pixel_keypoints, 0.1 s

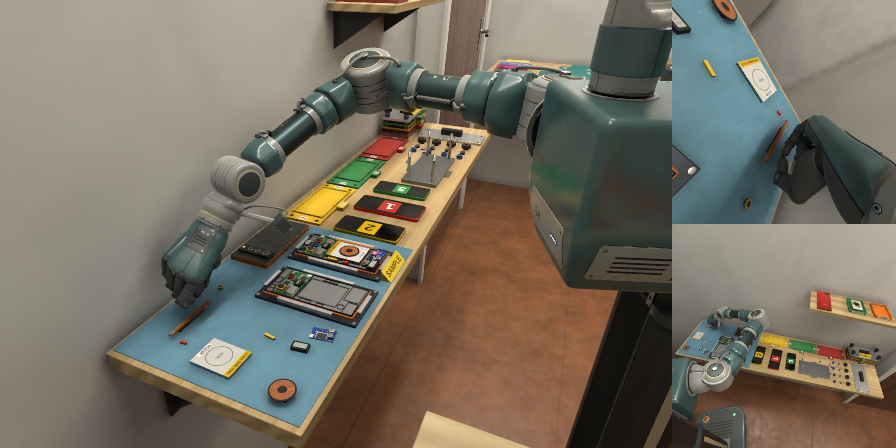R -247 130 820, -33 77 54, -31 45 -84, 0, tips 18 36 107, 19 55 108, 7 44 66, -10 41 59, -21 41 53. Base. Camera 1325, 0 -88 -48

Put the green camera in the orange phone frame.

R400518514389591516383600517t501503499i500497498m500500501r500500500l500500500 B500500500
